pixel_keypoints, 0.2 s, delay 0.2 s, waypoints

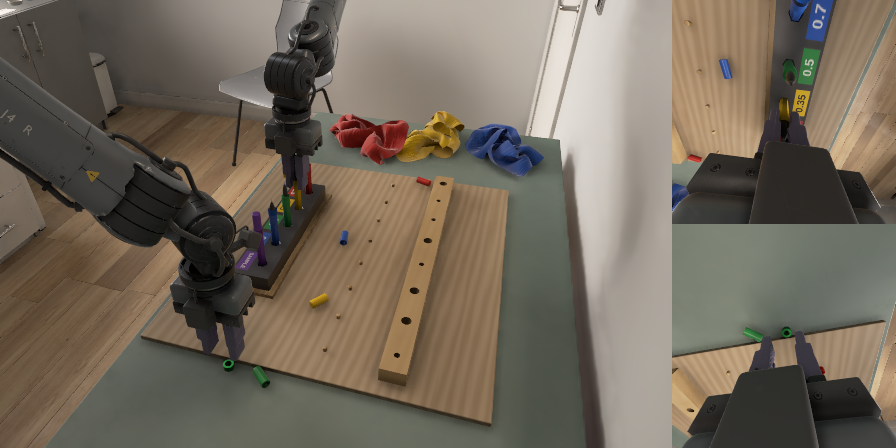R -160 171 733, 1 81 59, -95 -17 25, 31. L -76 -85 1002, 2 81 59, -93 -20 30, 14. Base. Camera 1426, -1 -81 -59

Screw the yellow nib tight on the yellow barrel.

R374585501 L456349499458430502461438496 B500500500
